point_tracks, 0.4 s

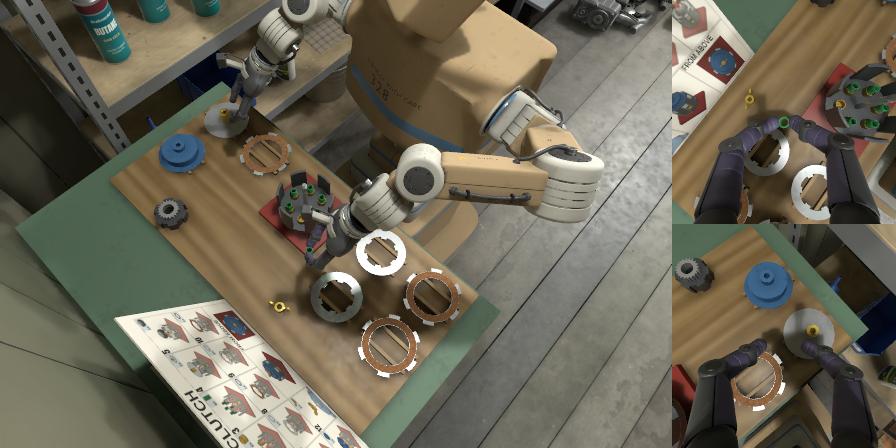R -230 -263 1058, -54 41 74, -9 -89 44, 40, tips 0 -28 146, 0 28 147. L -47 49 891, -51 35 79, 9 -89 45, 9, tips 0 13 146, 0 -13 147. Base. Camera 970, 2 -44 -90
0: (254.9, 71.8, 0.970)
1: (233.0, 117.0, 1.045)
2: (233.1, 96.2, 1.071)
3: (0.000, -0.028, 0.146)
4: (0.000, 0.028, 0.147)
10: (343.4, 227.2, 0.797)
11: (311.0, 241.6, 0.898)
12: (309.3, 255.7, 0.885)
13: (0.000, 0.013, 0.146)
14: (0.000, -0.013, 0.147)
base: (0.000, 0.000, 0.000)

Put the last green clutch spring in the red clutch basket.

0: (241.2, 73.8, 1.011)
1: (218.1, 110.6, 1.094)
2: (225.5, 91.3, 1.119)
10: (333.8, 188.6, 0.815)
11: (306.4, 201.5, 0.922)
12: (302.4, 209.9, 0.913)
13: (0.000, 0.006, 0.143)
14: (0.000, -0.001, 0.142)
